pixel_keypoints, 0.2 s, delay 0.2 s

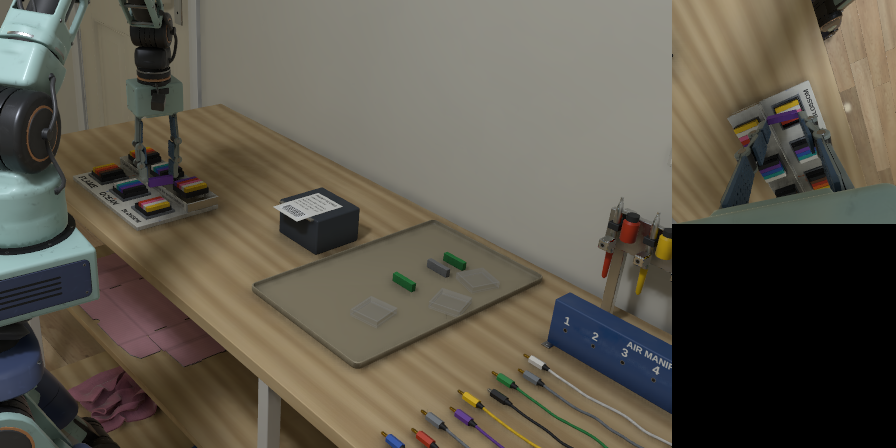R -357 -112 1654, -5 89 45, -85 19 -48, 49. Base. Camera 1533, 6 -89 -45

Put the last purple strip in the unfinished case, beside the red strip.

R306347521323424521295434520
